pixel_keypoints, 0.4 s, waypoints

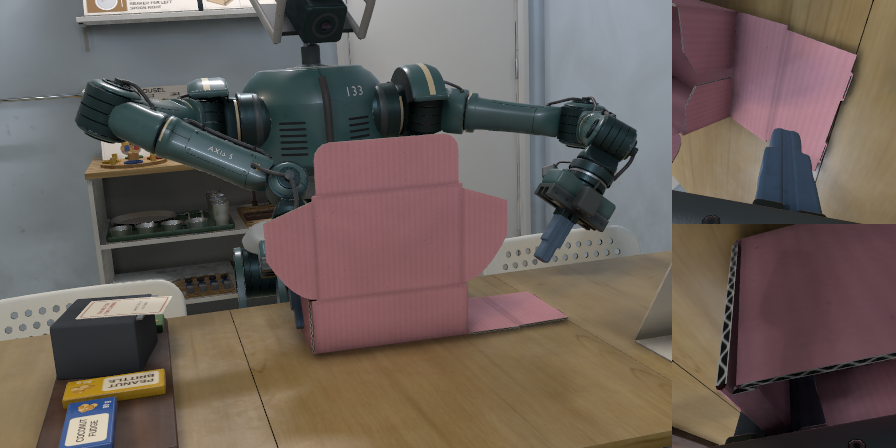R -43 138 1109, 15 94 -30, 98 -10 18, 9. L 321 45 1179, -52 85 -7, 82 52 24, 0. Base. Camera 398, -6 -98 -21

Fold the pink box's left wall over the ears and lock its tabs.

R425530478429651478443648477 L750487489702578495693565494 B500500500
